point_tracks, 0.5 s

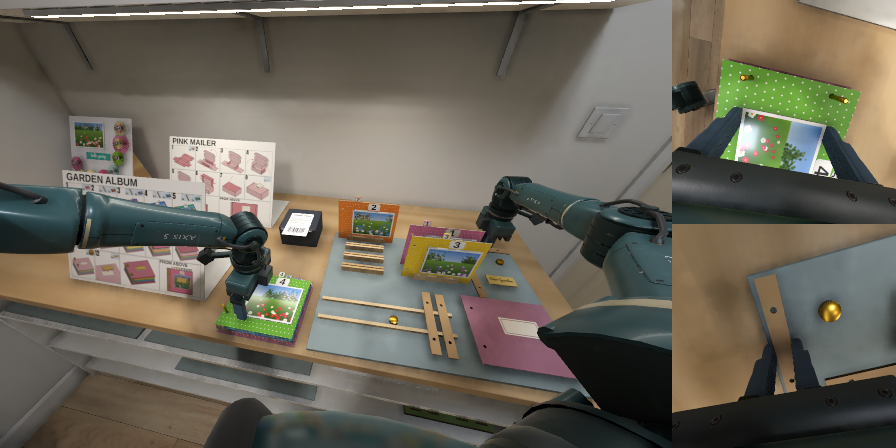R 468 73 713, 1 80 60, -17 59 -79, 19. L -202 173 544, -17 76 63, 19 -60 78, 94. Base. Camera 511, 0 -80 -61
0: (498.1, 214.9, 0.641)
1: (479.9, 241.8, 0.728)
2: (484.1, 250.1, 0.698)
10: (248.6, 262.4, 0.469)
11: (262.3, 276.1, 0.588)
12: (239.8, 316.1, 0.499)
base: (0.000, 0.000, 0.000)

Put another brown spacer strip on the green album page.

0: (498.2, 215.0, 0.641)
1: (481.0, 243.8, 0.721)
2: (483.1, 248.1, 0.705)
10: (248.6, 262.3, 0.468)
11: (263.4, 274.0, 0.593)
12: (238.0, 319.1, 0.494)
